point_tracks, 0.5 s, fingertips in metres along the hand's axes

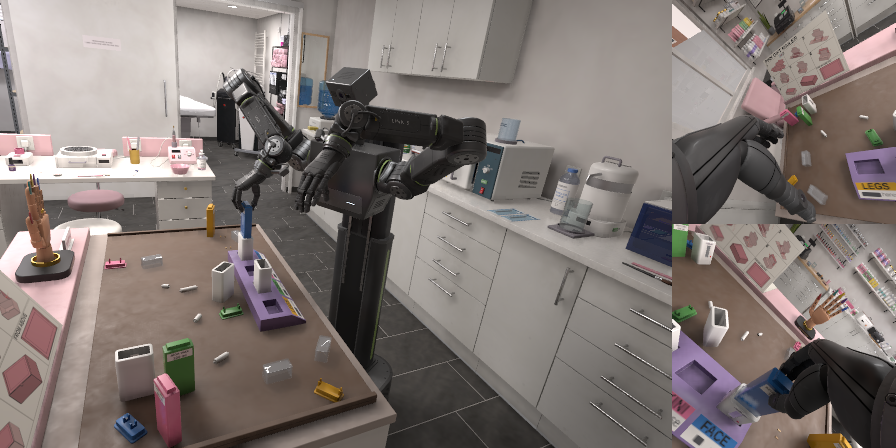R -271 -49 1194, -11 92 37, -88 8 -47, 18, tips 12 24 104, 18 54 105, 4 54 105, -10 54 102, -23 50 92. L -50 -50 873, -10 93 35, 57 -24 79, 81, tips 13 10 103, 18 -89 104, 3 -90 105, -11 -90 102, -24 -88 86. Base. Camera 1452, 10 -93 -35
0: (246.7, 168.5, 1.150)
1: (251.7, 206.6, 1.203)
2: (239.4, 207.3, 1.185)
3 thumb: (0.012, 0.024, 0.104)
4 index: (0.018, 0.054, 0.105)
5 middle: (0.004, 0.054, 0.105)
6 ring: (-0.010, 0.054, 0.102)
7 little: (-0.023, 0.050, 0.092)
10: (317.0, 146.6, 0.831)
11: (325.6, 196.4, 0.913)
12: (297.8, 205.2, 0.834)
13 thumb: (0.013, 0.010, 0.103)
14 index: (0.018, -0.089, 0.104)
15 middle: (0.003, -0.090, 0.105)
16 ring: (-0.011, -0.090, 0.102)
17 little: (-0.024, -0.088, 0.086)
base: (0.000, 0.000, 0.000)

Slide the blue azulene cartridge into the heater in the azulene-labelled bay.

0: (246.7, 173.0, 1.155)
1: (249.3, 210.9, 1.205)
2: (241.9, 211.4, 1.194)
3 thumb: (0.013, 0.045, 0.097)
4 index: (0.017, 0.042, 0.102)
5 middle: (0.003, 0.048, 0.103)
6 ring: (-0.010, 0.050, 0.101)
10: (316.8, 146.7, 0.831)
11: (325.5, 196.5, 0.913)
12: (297.6, 205.3, 0.833)
